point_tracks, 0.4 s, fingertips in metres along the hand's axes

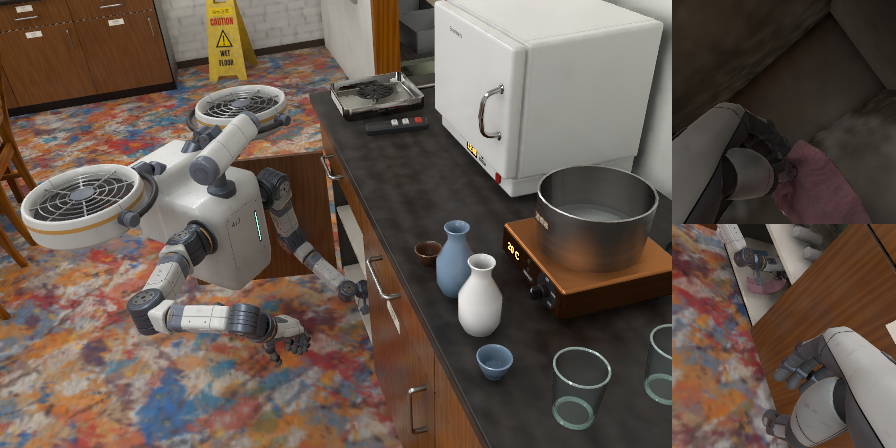R -118 298 1359, 10 83 54, 55 -50 67, 30, tips 15 24 124, 21 69 126, 4 69 125, -13 69 122, -27 72 110. L 253 239 1995, 76 44 49, -61 73 29, 0, tips 17 -49 124, 21 -64 125, 3 -58 126, -13 -56 122, -27 -58 110. Camera 1494, -10 -83 -55
0: (275.5, 313.4, 1.294)
1: (277.1, 359.6, 1.342)
2: (290.2, 345.6, 1.375)
3 thumb: (0.015, 0.024, 0.124)
4 index: (0.021, 0.069, 0.126)
5 middle: (0.004, 0.069, 0.125)
6 ring: (-0.013, 0.069, 0.122)
7 little: (-0.027, 0.072, 0.110)
10: (384.4, 279.9, 1.937)
11: (407.9, 295.8, 1.998)
12: (411.7, 291.7, 1.992)
13 thumb: (0.017, -0.049, 0.124)
14 index: (0.021, -0.064, 0.125)
15 middle: (0.003, -0.058, 0.126)
16 ring: (-0.013, -0.056, 0.122)
17 little: (-0.027, -0.058, 0.110)

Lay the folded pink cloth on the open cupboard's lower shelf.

0: (275.6, 313.5, 1.294)
1: (277.1, 359.7, 1.342)
2: (290.3, 345.6, 1.376)
4 index: (0.021, 0.070, 0.125)
6 ring: (-0.013, 0.070, 0.122)
10: (397.8, 282.9, 1.960)
11: (419.6, 299.4, 2.022)
12: (423.6, 295.5, 2.017)
13 thumb: (0.017, -0.066, 0.116)
14 index: (0.021, -0.054, 0.122)
15 middle: (0.004, -0.050, 0.122)
